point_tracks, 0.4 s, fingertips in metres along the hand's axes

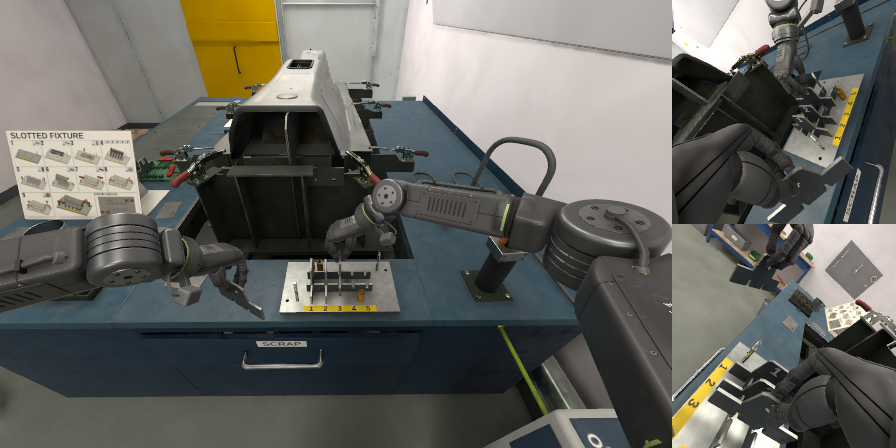R 9 79 610, -5 77 63, -99 -11 6, 0, tips 12 33 105, 19 44 106, 5 46 105, -8 36 47, -18 35 43. L -188 114 471, 0 76 65, -50 56 -66, 0, tips 12 -33 104, 20 -46 105, 5 -46 105, -8 -36 47, -18 -35 43. Base. Head 0 40. Camera 1329, 0 -76 -65
0: (342.1, 216.4, 0.534)
1: (343.0, 256.3, 0.610)
2: (334.7, 255.3, 0.611)
3 thumb: (0.012, 0.033, 0.105)
4 index: (0.019, 0.044, 0.106)
5 middle: (0.005, 0.046, 0.105)
6 ring: (-0.008, 0.036, 0.047)
7 little: (-0.018, 0.035, 0.043)
10: (213.9, 237.6, 0.393)
11: (229.6, 288.6, 0.464)
12: (237.8, 280.8, 0.477)
13 thumb: (0.012, -0.033, 0.104)
14 index: (0.020, -0.046, 0.105)
15 middle: (0.005, -0.046, 0.105)
16 ring: (-0.008, -0.036, 0.047)
17 little: (-0.018, -0.035, 0.043)
base: (0.000, 0.000, 0.000)
head: (0.001, 0.700)

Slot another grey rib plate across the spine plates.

0: (342.2, 217.9, 0.537)
1: (343.2, 257.4, 0.612)
2: (334.8, 256.4, 0.613)
3 thumb: (0.016, 0.053, 0.097)
4 index: (0.017, 0.033, 0.101)
5 middle: (0.005, 0.039, 0.101)
6 ring: (-0.008, 0.035, 0.047)
10: (213.8, 237.4, 0.392)
11: (229.5, 288.5, 0.463)
12: (237.7, 280.7, 0.477)
13 thumb: (0.013, -0.049, 0.098)
14 index: (0.018, -0.038, 0.101)
15 middle: (0.004, -0.037, 0.101)
16 ring: (-0.008, -0.035, 0.047)
17 little: (-0.018, -0.034, 0.043)
head: (0.003, 0.699)
